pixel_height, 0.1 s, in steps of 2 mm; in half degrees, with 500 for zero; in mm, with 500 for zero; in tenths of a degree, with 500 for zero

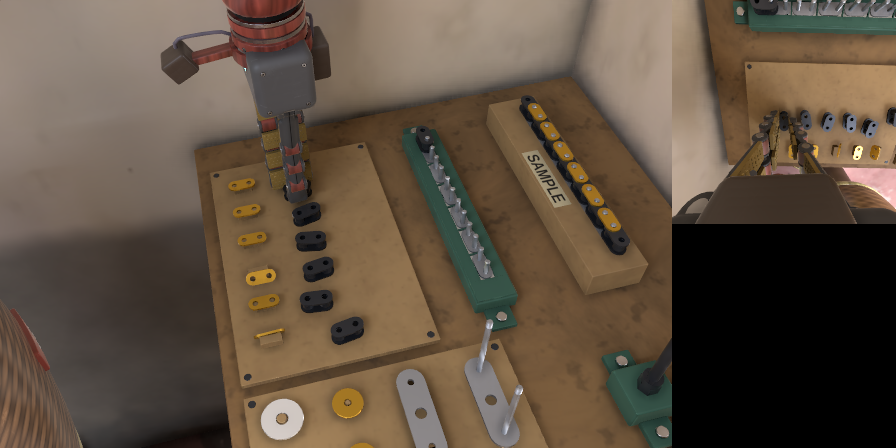R -72 489 478, 0 100 0, 29 0 -96, 14. Base. Camera 1281, -4 76 65, 100 6 0

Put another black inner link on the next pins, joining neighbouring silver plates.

R291174399500500500496
